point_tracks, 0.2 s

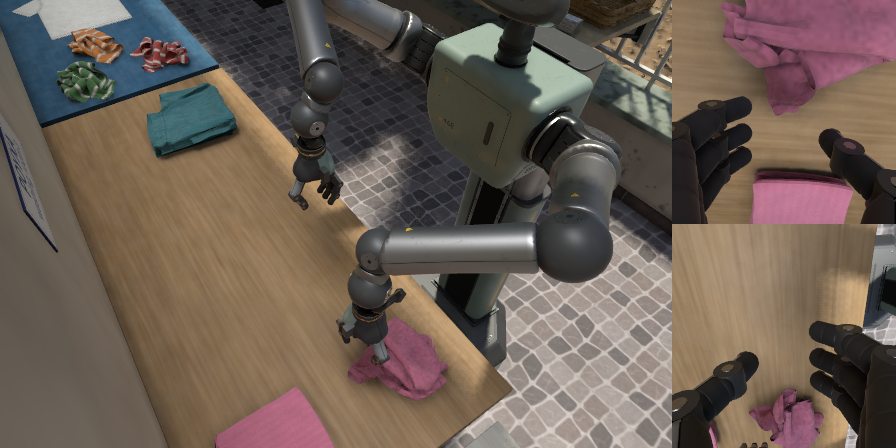R -49 -61 1110, 1 64 77, 83 -44 35, 40, tips 0 -30 145, 23 28 146, 0 28 146, -23 28 147. L 61 256 989, 1 64 77, 55 64 -53, 53, tips 0 37 145, 23 -33 147, 0 -33 147, -23 -34 147. Base. Camera 1898, -1 -64 -77
0: (311.6, 159.9, 1.017)
1: (303.4, 202.8, 1.099)
2: (324.9, 192.2, 1.120)
3: (0.000, -0.030, 0.145)
4: (0.023, 0.028, 0.146)
5: (0.000, 0.028, 0.146)
6: (-0.023, 0.028, 0.147)
10: (366.2, 316.6, 0.897)
11: (374.2, 357.6, 0.970)
12: (354.0, 330.8, 1.009)
13: (0.000, 0.037, 0.145)
14: (0.023, -0.033, 0.147)
15: (0.000, -0.033, 0.147)
16: (-0.023, -0.034, 0.147)
base: (0.000, 0.000, 0.000)

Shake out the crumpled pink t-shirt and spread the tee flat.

0: (311.6, 160.0, 1.018)
1: (303.4, 202.9, 1.099)
2: (324.8, 192.3, 1.120)
4: (0.023, 0.028, 0.147)
5: (0.000, 0.028, 0.147)
10: (362.9, 322.4, 0.909)
11: (370.8, 362.3, 0.982)
12: (351.2, 336.1, 1.021)
13: (0.000, 0.035, 0.145)
14: (0.023, -0.034, 0.146)
15: (0.000, -0.034, 0.146)
16: (-0.023, -0.034, 0.146)
